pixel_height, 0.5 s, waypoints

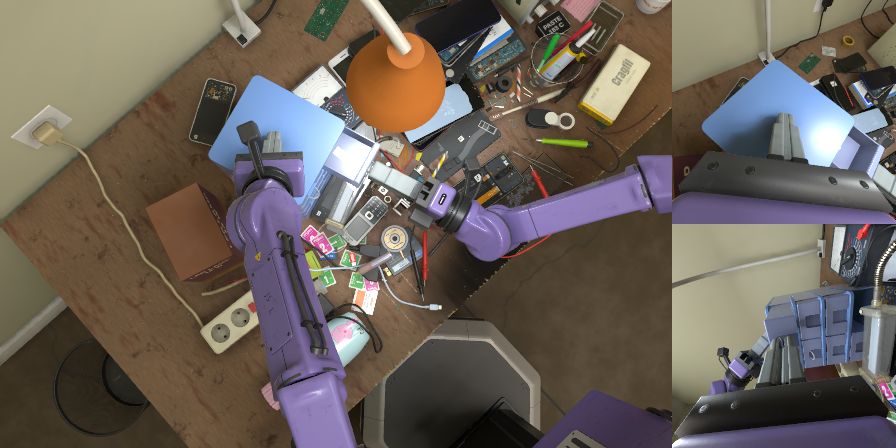R 70 899 178, -88 0 47, 0 100 0, 5. L -95 853 217, -3 74 68, 100 0 4, 0. Camera 1073, 0 99 10, 100 0 0

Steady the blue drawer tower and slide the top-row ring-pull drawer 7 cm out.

R378172174499500500521 L274143212499500499500
